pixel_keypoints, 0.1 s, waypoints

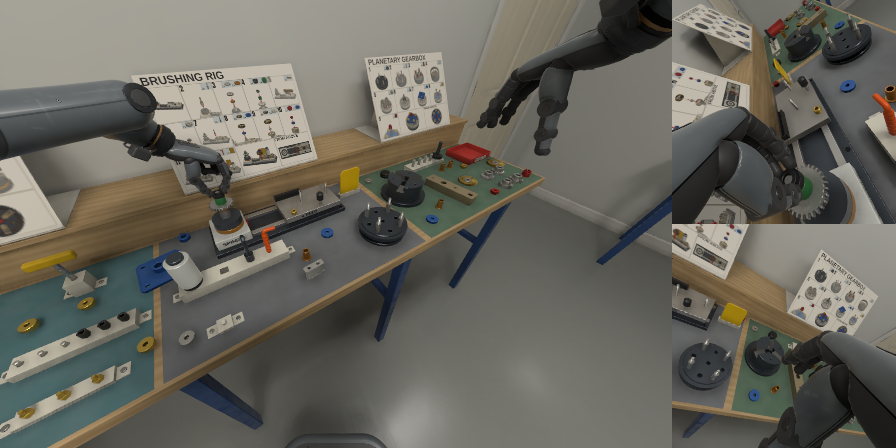R 291 -152 369, 0 74 67, -17 -66 73, 96, tips 17 -13 122, 29 106 123, 6 107 125, -18 107 121. L -304 -88 569, 0 74 67, -74 45 -49, 16, tips 17 -30 123, 25 -62 125, 6 -63 125, -13 -41 61. Base. Head 0 42. Camera 1342, 0 -74 -67

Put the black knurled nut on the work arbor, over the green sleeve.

R724219500704381496652344499 L361379501376450506384446493t500493498i500504499m500505498r500499497 B500500500 E505500
